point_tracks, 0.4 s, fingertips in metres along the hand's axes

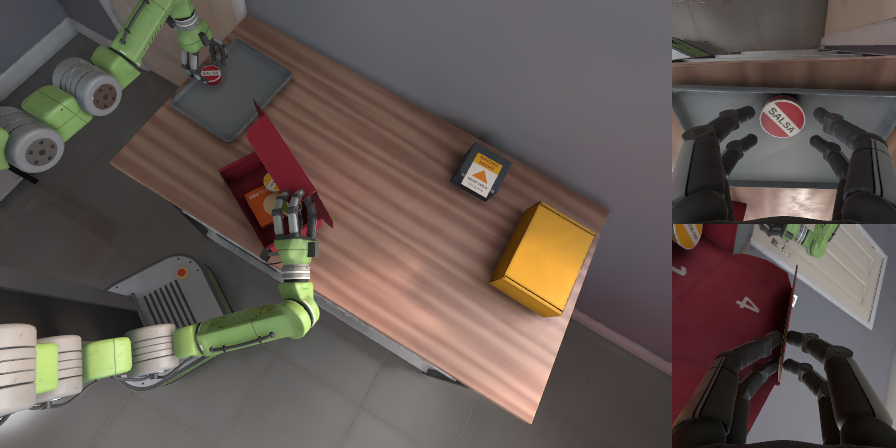R -88 -60 783, -3 -99 15, -47 -12 -88, 1, tips 19 -8 146, 18 9 146, -18 6 145, -18 -12 148. L -377 -464 1070, 4 38 92, 56 -77 30, 65, tips 19 40 146, 18 -41 147, -18 -40 146, -18 40 146. Base. Camera 947, 7 -31 -95
0: (294.8, 250.6, 0.765)
1: (297.1, 196.4, 0.793)
2: (291.5, 194.5, 0.774)
3 thumb: (0.019, -0.008, 0.146)
4 index: (0.018, 0.009, 0.146)
5 middle: (-0.018, 0.006, 0.145)
6 ring: (-0.018, -0.012, 0.148)
10: (191.9, 32.0, 0.959)
11: (217.7, 58.1, 1.083)
12: (198.8, 76.5, 1.058)
13 thumb: (0.019, 0.040, 0.146)
14 index: (0.018, -0.041, 0.147)
15 middle: (-0.018, -0.040, 0.146)
16 ring: (-0.018, 0.040, 0.146)
base: (0.000, 0.000, 0.000)

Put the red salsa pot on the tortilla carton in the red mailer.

0: (296.2, 245.3, 0.729)
1: (299.7, 193.2, 0.783)
2: (292.5, 185.7, 0.738)
3 thumb: (0.019, -0.023, 0.146)
4 index: (0.018, 0.026, 0.145)
5 middle: (-0.018, 0.022, 0.146)
6 ring: (-0.018, -0.026, 0.146)
10: (194.5, 39.3, 0.981)
11: (218.5, 65.0, 1.103)
12: (202.3, 81.1, 1.081)
13 thumb: (0.019, 0.035, 0.146)
14 index: (0.018, -0.036, 0.147)
15 middle: (-0.018, -0.035, 0.146)
16 ring: (-0.018, 0.035, 0.146)
